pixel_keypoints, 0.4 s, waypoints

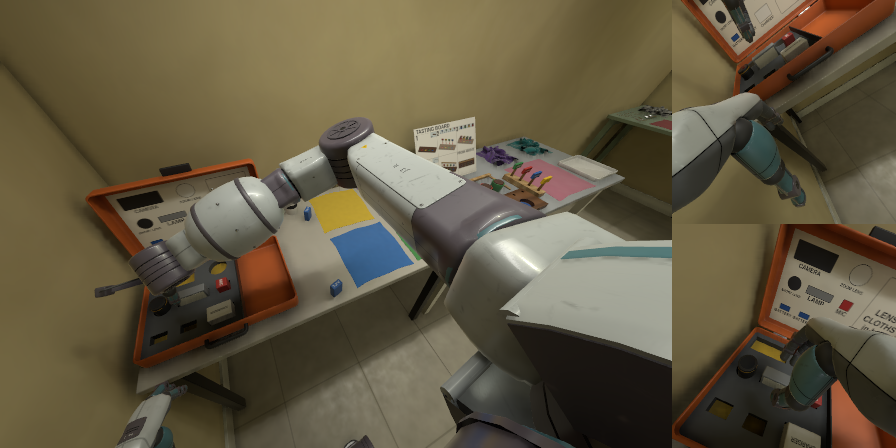R -458 182 641, -22 76 61, -45 -64 63, 57, tips 21 20 153, 30 96 155, 6 97 155. L -380 480 537, 0 71 71, 43 64 -64, 119, tips 21 14 152, 30 -130 154, 6 -130 154. Base. Head -32 45. Camera 1522, 0 -71 -71

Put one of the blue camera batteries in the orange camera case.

R395540528402600520395567524t500500500i500501500m500500500 L312790499341851499342748500m500500500 B500500500
